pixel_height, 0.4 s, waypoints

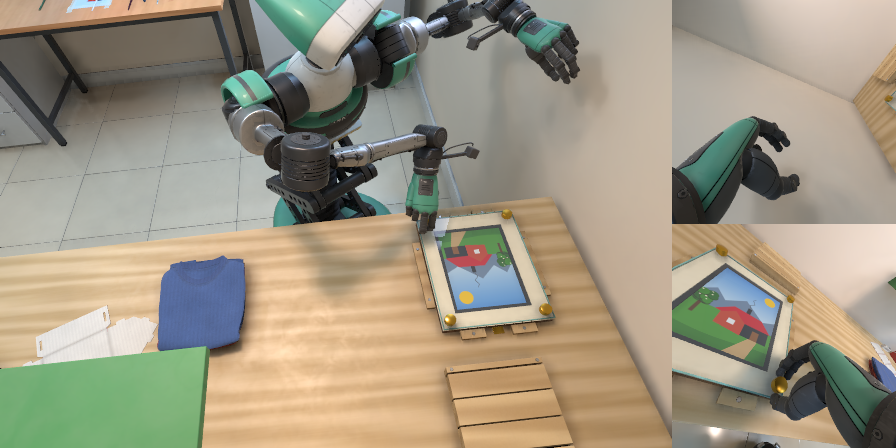R 175 881 605, -1 100 0, -13 0 -99, 26, tips 16 25 125, 24 64 124, 6 68 125, -10 43 56, -22 42 51. L 461 592 782, 61 65 -45, -5 60 80, 43, tips 15 -18 125, 24 -76 125, 6 -76 125, -10 -41 66, -21 -39 60. Base. Camera 922, -5 82 57, 100 6 0

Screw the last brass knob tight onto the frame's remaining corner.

R424220040500455500501t500500500i500500500m500500500r500500500l501499500 L561075330500500500501t499501500i500500500m500500500r500500500l500500500 B500500500
